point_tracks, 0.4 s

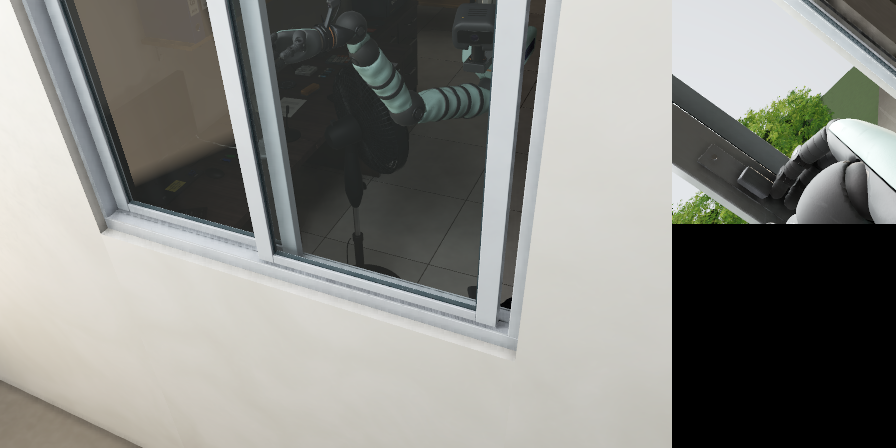R -129 -366 1386, -26 59 -76, -96 -9 26, 20, tips 15 29 124, 22 64 126, 5 64 125, -12 64 122, -32 66 109. Base. Camera 2391, -8 -79 -61
0: (292.7, 33.3, 1.478)
1: (284.0, 53.7, 1.381)
2: (266.5, 53.3, 1.392)
3: (0.015, 0.029, 0.124)
4: (0.022, 0.064, 0.126)
5: (0.005, 0.064, 0.125)
6: (-0.012, 0.064, 0.122)
7: (-0.032, 0.066, 0.109)
base: (0.000, 0.000, 0.000)

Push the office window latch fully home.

0: (306.5, 45.0, 1.540)
1: (301.0, 59.6, 1.434)
2: (276.8, 58.6, 1.450)
3: (0.015, 0.019, 0.124)
4: (0.023, 0.075, 0.125)
5: (0.005, 0.075, 0.125)
6: (-0.013, 0.076, 0.122)
7: (-0.034, 0.076, 0.109)
